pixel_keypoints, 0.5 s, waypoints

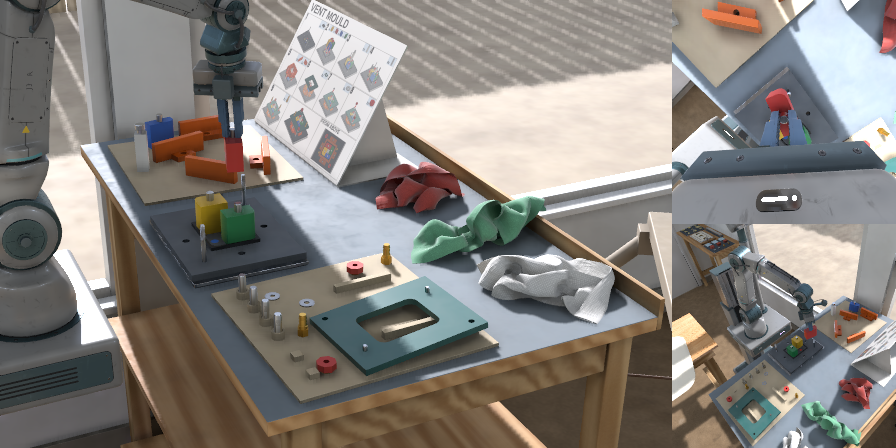R -181 -166 1863, 2 85 52, 99 6 -14, 12. Base. Camera 1674, 0 -90 -43

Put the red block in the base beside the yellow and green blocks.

R394294472391391471403390474 B500500500
